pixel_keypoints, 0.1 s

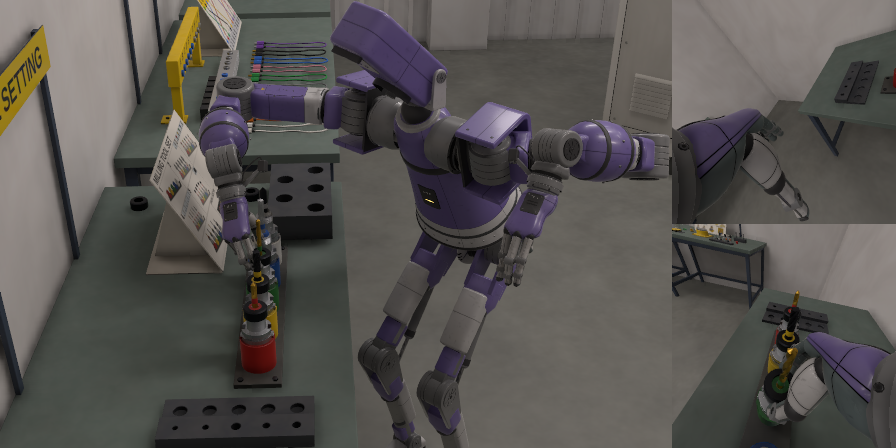R -174 69 1993, 38 75 54, -13 62 -77, 54, tips 16 12 124, 24 81 126, 6 80 125, -10 43 56. L 334 70 1650, 1 87 50, 55 -42 72, 96, tips 15 12 123, 21 -106 124, 4 -106 125, -13 -107 122. Base. Camera 1217, -1 -86 -50

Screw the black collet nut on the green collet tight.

R403491489418528499427561499t499500500i500501500m500501500r500498505 L684470500 B500500500
